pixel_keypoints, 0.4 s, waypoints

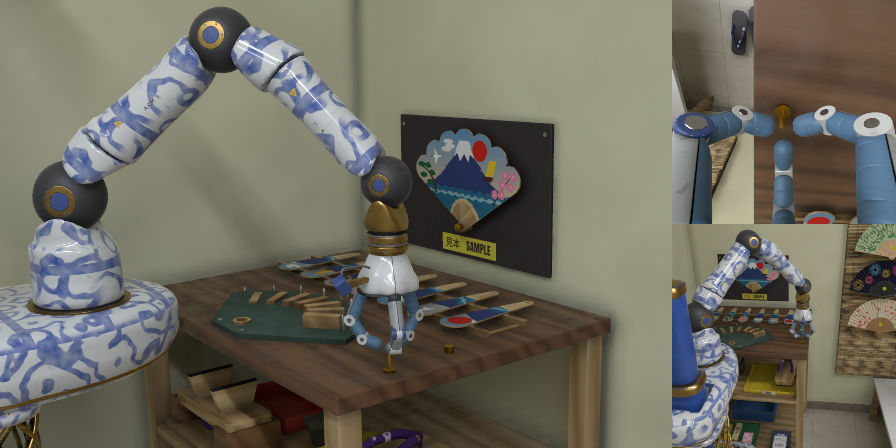R 78 187 1327, 2 98 19, -19 -18 97, 19, tips 0 -18 132, 15 9 132, -15 8 133. Base. Camera 473, -3 -98 -19

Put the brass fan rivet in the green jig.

R550586502554709503548696503t500500500i500500500m500500500 B500500500
